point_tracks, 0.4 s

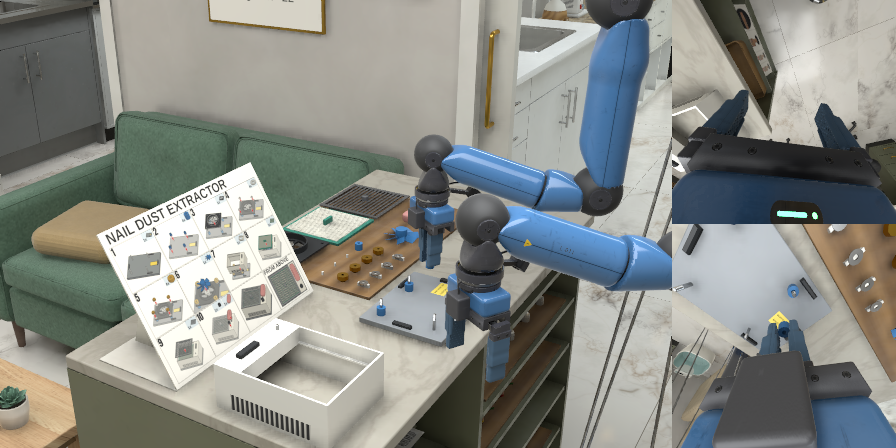R 191 68 1746, 1 91 41, -44 -37 82, 16. L 210 199 1299, 2 91 40, 45 35 -82, 94. Base. Camera 864, -2 -91 -40
0: (430.9, 202.1, 1.697)
1: (433.8, 260.0, 1.731)
2: (424.3, 252.9, 1.761)
10: (477.8, 284.0, 1.251)
11: (496.5, 372.9, 1.253)
12: (452.5, 336.8, 1.346)
base: (0.000, 0.000, 0.000)

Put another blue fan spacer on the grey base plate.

0: (459.9, 207.6, 1.645)
1: (461.8, 266.4, 1.682)
2: (453.6, 260.8, 1.705)
10: (477.7, 283.9, 1.251)
11: (496.4, 372.9, 1.253)
12: (452.5, 336.7, 1.346)
base: (0.000, 0.000, 0.001)
